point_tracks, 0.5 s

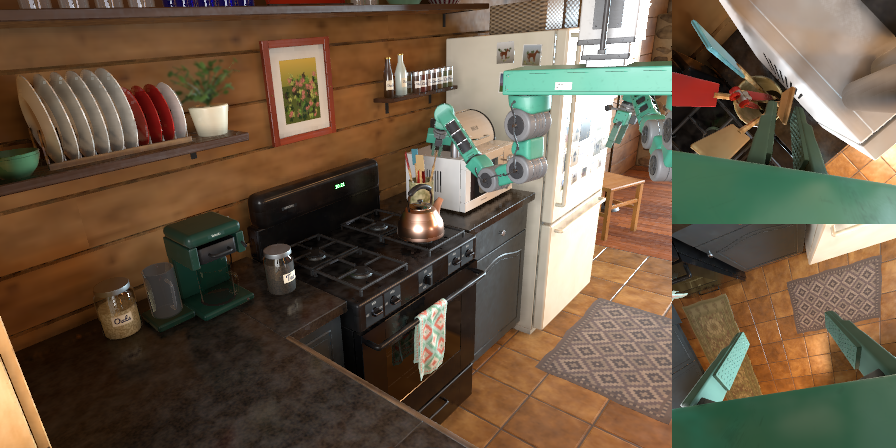R 1181 -346 1987, -12 87 48, 72 -26 64, 104. L 473 -326 2218, 1 64 77, 97 17 -15, 19. Base. Camera 816, -8 -93 -36
0: (624.7, 113.9, 1.930)
1: (607.8, 143.7, 1.947)
2: (617.7, 139.5, 2.027)
10: (438.8, 134.4, 2.126)
11: (438.8, 154.9, 2.215)
12: (430.6, 153.6, 2.221)
base: (0.000, 0.000, 0.000)

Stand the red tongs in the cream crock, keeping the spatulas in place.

10: (439.1, 132.0, 2.116)
11: (439.2, 152.7, 2.205)
12: (430.9, 151.5, 2.211)
